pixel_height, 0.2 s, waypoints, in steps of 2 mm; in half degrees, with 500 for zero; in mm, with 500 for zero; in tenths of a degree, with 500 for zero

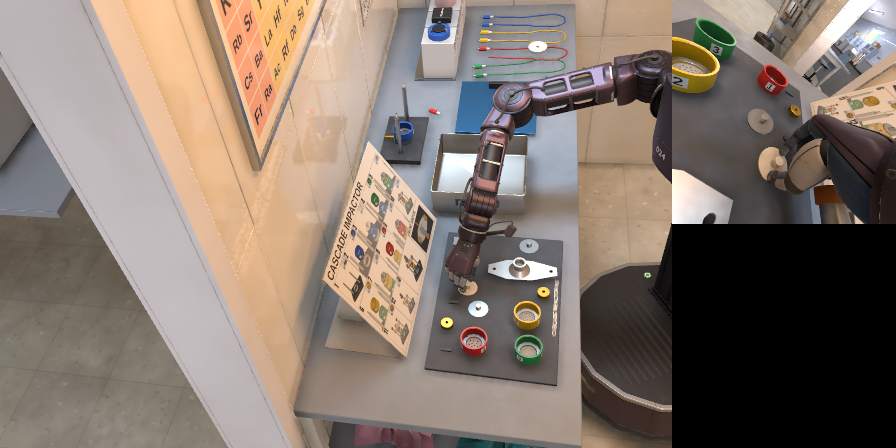R 98 1376 1038, 0 100 0, -57 0 -82, 13, tips 13 21 104, 13 57 105, 5 36 63, -9 34 56, -18 33 50. Base. Camera 2142, -11 73 67, 99 15 0

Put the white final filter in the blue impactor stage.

R466283383500501500492t500506500i500494500m500500500r500500500l500500500 B500500500
